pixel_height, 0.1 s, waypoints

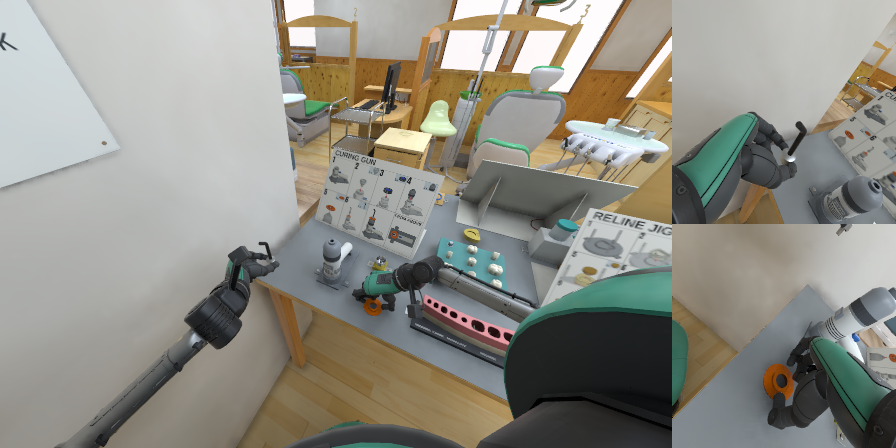R 111 604 339, 1 100 0, -95 0 32, 27, tips 17 18 106, 16 76 108, 6 43 74, -9 40 66, -22 39 59. L -163 433 360, 50 57 65, 79 1 -62, 9, tips 15 -30 125, 15 -65 125, 7 -45 65, -10 -42 58, -22 -41 53. Base. Head -20 40. Camera 612, 0 65 76, 100 0 0

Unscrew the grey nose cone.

R370298034501511500501t500500500i500500500m500500500r500500500l500500499 L269260179500499500491t501494498i501506499m500500500r500500500l500500500 B500500501
